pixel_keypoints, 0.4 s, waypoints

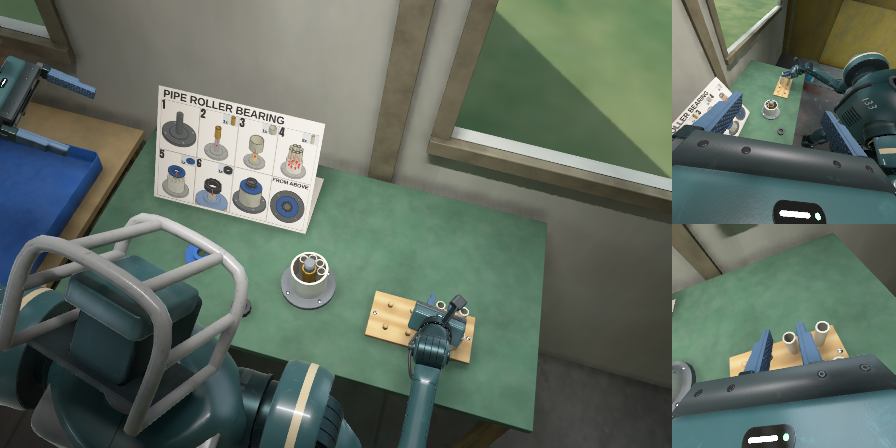R 238 178 1281, 27 -32 91, 92 35 -14, 34. L -422 -169 919, 88 33 33, -14 86 -49, 110. Base. Camera 1262, 7 -55 -83

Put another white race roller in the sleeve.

R598656503594610503616625502 L160297500 B500500500
